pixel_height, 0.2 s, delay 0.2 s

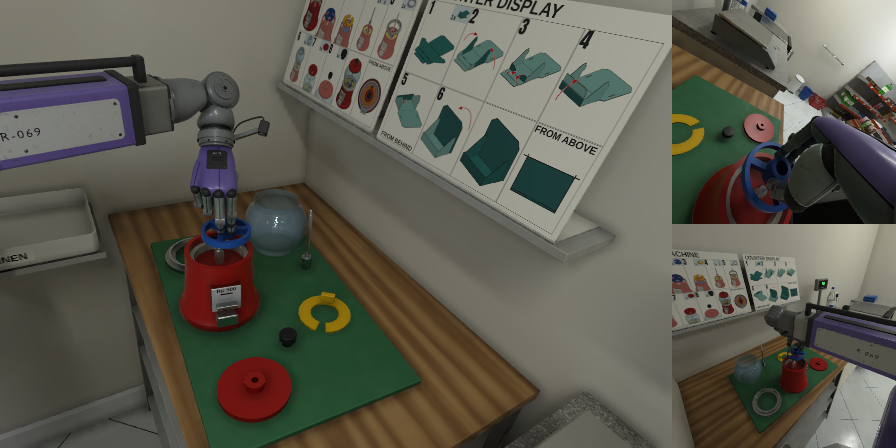R -152 426 682, 1 100 -1, 20 -1 -98, 23, tips 15 26 122, 23 64 123, 6 64 123, -8 28 65, -16 31 57. Base. Camera 646, 6 51 86, 99 -12 0

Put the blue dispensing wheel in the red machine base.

R218226204501503501486t502523492i498488497m500488495r500500499l501500501 B500500500
